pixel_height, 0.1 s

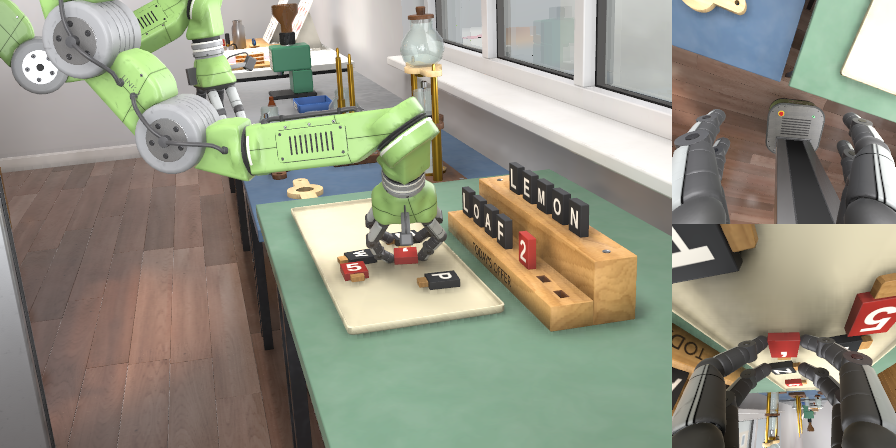R 74 431 1213, 2 82 57, -100 0 3, 34, tips 18 -25 146, 18 25 146, -18 24 146, -18 -24 146. L -241 313 1597, 7 100 -2, 45 -5 -89, 126, tips 18 74 147, 18 -74 147, -18 -74 147, -18 74 147. Base. Camera 460, -2 31 95, 100 8 0

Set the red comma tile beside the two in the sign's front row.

R404245028500500500482t500512496i500481494m500483494r500518494 L223133147 B500500500
